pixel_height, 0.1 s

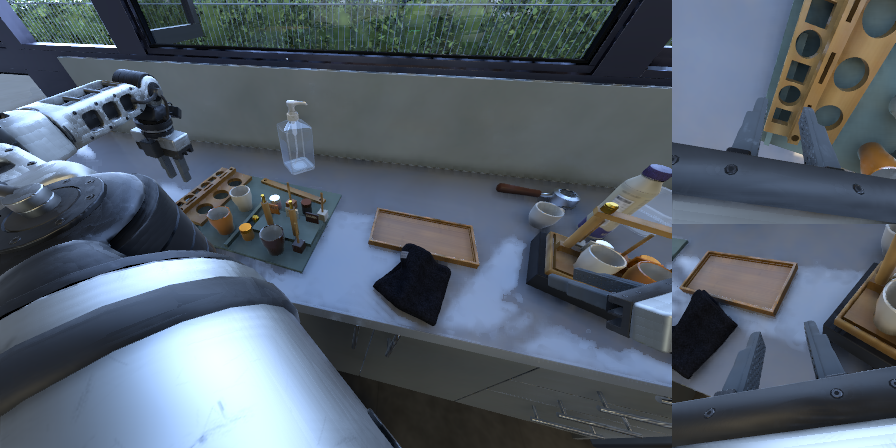R 377 316 191, -19 58 80, 97 0 23, 41. L -425 334 523, -12 99 4, 96 13 -24, 33. Base. Head 48 45. Camera 440, 0 71 71, 100 0 0

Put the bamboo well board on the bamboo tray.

R571278124 L178174105500500500500 B500500498
